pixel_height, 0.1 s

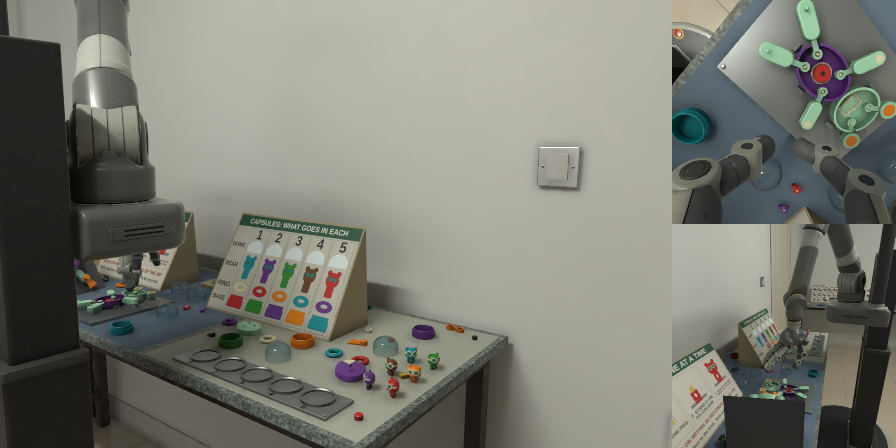R -514 348 1340, -2 100 5, -8 -5 100, 17, tips 0 -21 176, 30 124 157, 0 19 178, -30 124 157. Base. Camera 441, 0 15 99, 100 -1 0

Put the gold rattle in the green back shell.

R138280092500528499501t500499500i500499501m500501500 B500500500
